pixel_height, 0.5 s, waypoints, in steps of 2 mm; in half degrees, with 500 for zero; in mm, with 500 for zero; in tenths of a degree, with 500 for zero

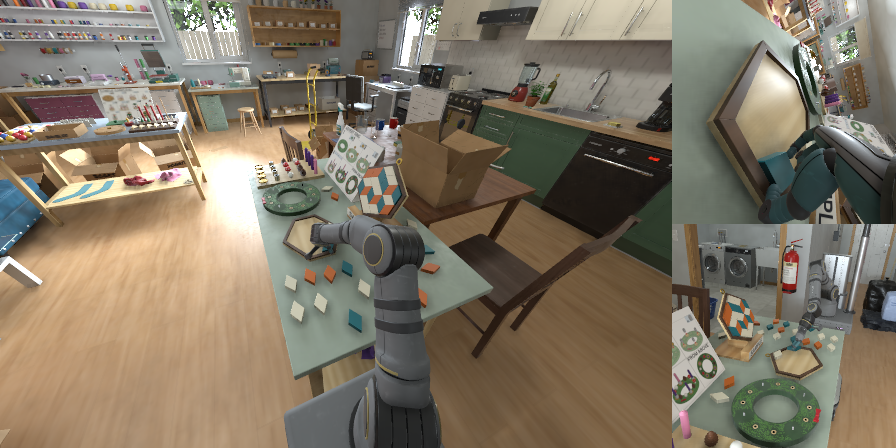R -23 629 629, 36 92 16, -37 -1 93, 25, tips 14 13 91, 13 65 92, 5 38 54. Base. Camera 1449, 1 63 78, 100 -1 0

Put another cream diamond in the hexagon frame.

R339241424503518510502t499499500i500501500m500499507 B500500500
